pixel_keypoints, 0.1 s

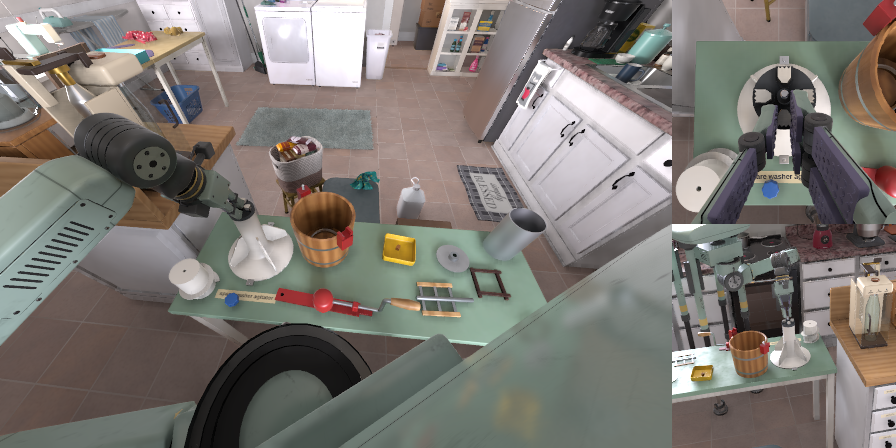R -235 -37 507, 4 20 98, 100 8 -6, 10. Base. Camera 1219, 0 -63 -78

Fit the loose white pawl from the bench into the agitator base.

R363448508392475505402477506 B500500500
